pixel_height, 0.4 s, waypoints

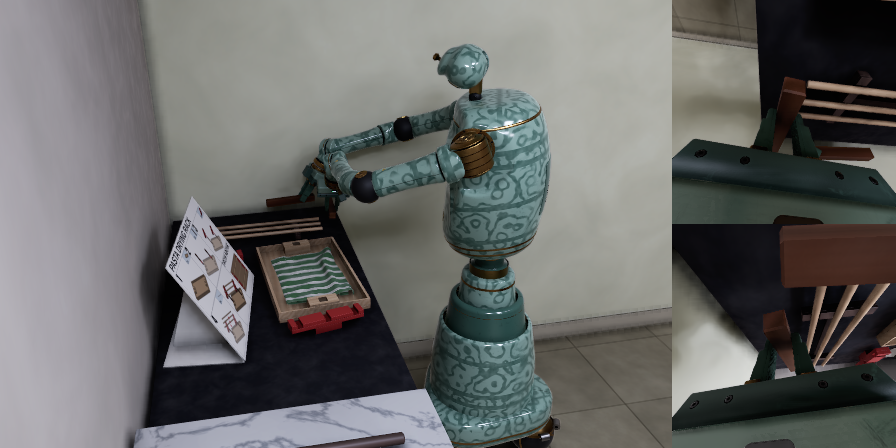R -154 911 2276, -55 83 -9, 26 7 -96, 22. L -46 906 2157, -11 91 41, -99 -8 -10, 22. Base. Camera 1002, -1 41 91, 100 3 0

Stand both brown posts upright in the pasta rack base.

R302189124535456508479 L322204134476527531478 B500500500
